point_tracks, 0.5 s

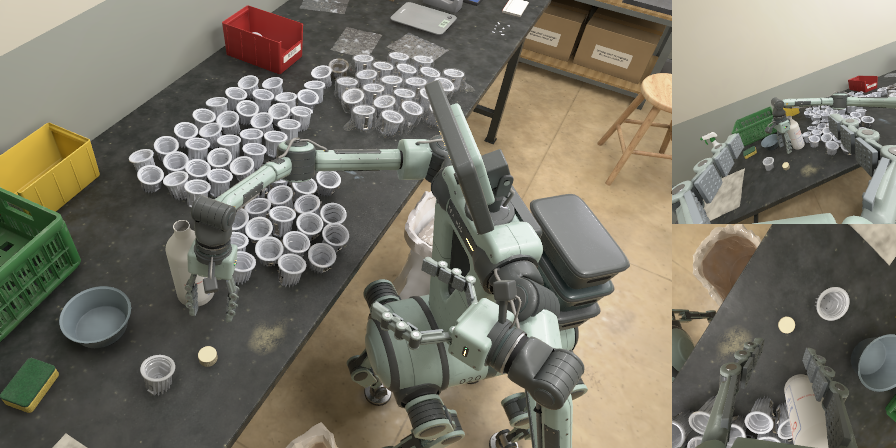R -251 172 1198, -14 78 61, -98 -18 0, 60. L 93 89 871, -76 -44 47, 64 -46 61, 116. Camera 1140, 4 -68 -73
0: (211.6, 264.2, 1.125)
1: (230.4, 311.6, 1.198)
2: (191.2, 304.6, 1.198)
10: (469.9, 326.4, 0.814)
11: (424.3, 260.8, 0.913)
12: (370.5, 309.0, 0.829)

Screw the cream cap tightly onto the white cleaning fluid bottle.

0: (196.5, 306.9, 1.146)
1: (223.1, 341.6, 1.234)
2: (184.4, 339.7, 1.233)
10: (469.8, 326.6, 0.814)
11: (424.3, 260.9, 0.913)
12: (370.5, 309.0, 0.829)
